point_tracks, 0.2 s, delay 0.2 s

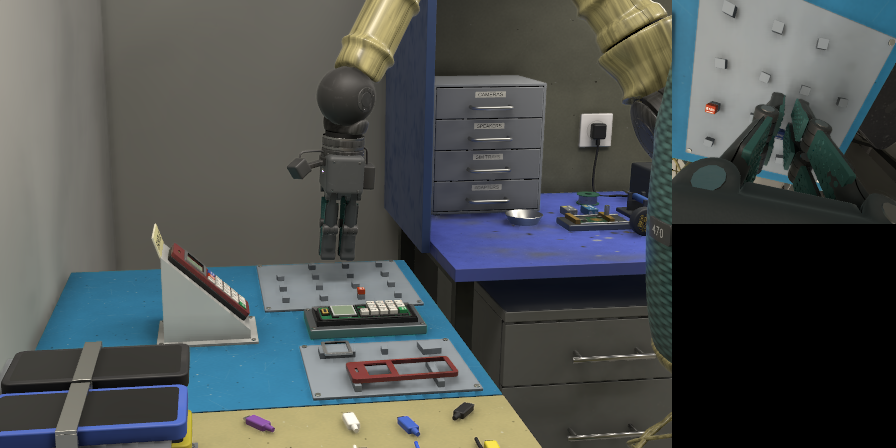R 1 35 1426, -6 97 25, -16 -25 96, 11. Camera 440, 0 -97 -25
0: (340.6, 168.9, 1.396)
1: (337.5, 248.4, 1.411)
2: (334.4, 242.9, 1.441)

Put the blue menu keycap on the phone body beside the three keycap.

0: (346.2, 179.4, 1.317)
1: (342.6, 263.2, 1.333)
2: (339.9, 258.1, 1.358)
